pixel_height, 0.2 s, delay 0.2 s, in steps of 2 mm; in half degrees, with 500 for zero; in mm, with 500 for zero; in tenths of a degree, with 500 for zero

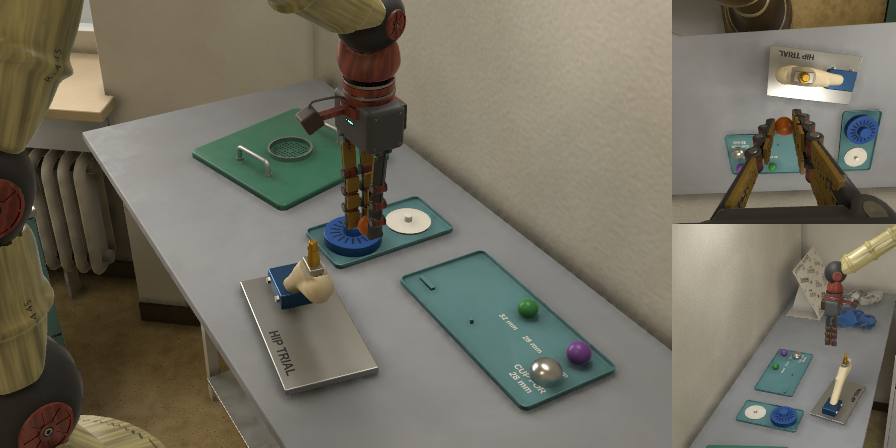R 41 624 936, 1 100 0, -47 1 88, 25. Base. Camera 1759, 0 56 83, 100 0 0

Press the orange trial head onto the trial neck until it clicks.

R318214569500500501476 B500500500
